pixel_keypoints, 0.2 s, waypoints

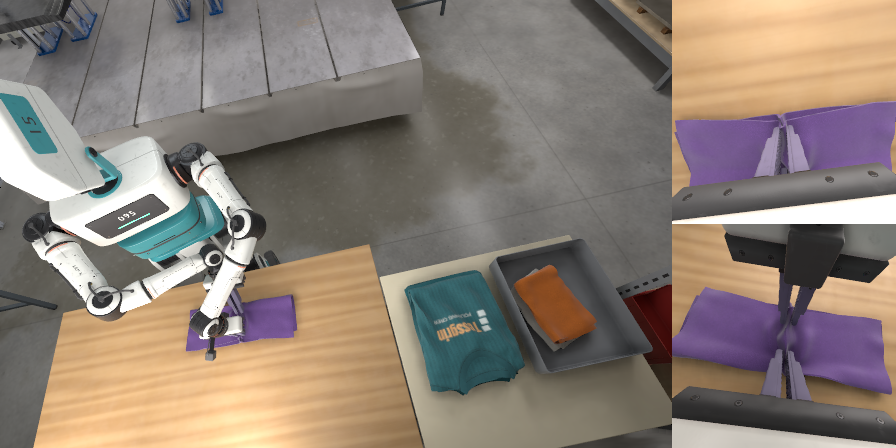R -357 314 1168, 19 82 53, -98 20 3, 8. L -343 387 1131, 12 41 90, -98 20 3, 11. Base. Camera 1154, -12 -46 -88

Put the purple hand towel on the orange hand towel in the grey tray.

R389588485403623488399624487 L387653485399660486405659486
